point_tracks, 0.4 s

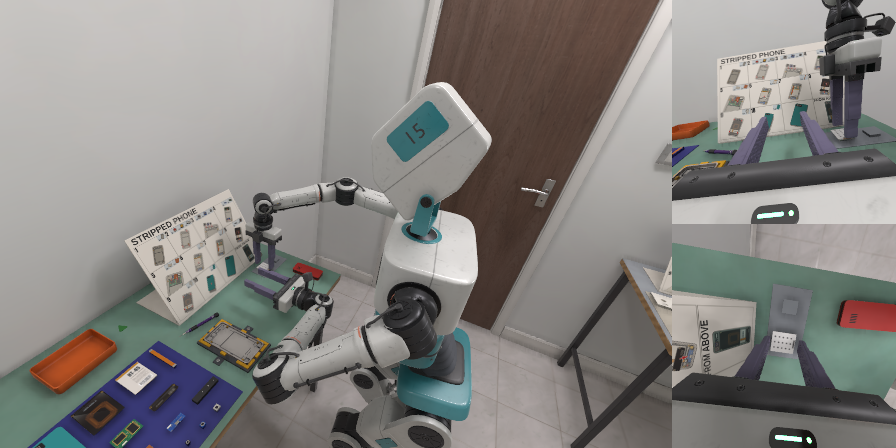R -277 150 1202, -9 85 52, 90 29 -33, 51. L -273 180 1045, -90 -30 33, 43 -43 79, 60. Base. Camera 807, 9 -85 -51
0: (262.7, 235.9, 1.140)
1: (256.1, 258.6, 1.213)
2: (271.3, 264.8, 1.190)
10: (284.1, 289.4, 1.005)
11: (261.5, 269.8, 1.076)
12: (246.3, 283.2, 1.013)
base: (0.000, 0.000, 0.000)

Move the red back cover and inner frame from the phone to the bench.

0: (280.8, 234.4, 1.135)
1: (269.5, 255.9, 1.213)
2: (292.2, 264.6, 1.182)
10: (284.1, 289.3, 1.005)
11: (261.5, 269.8, 1.076)
12: (246.3, 283.2, 1.013)
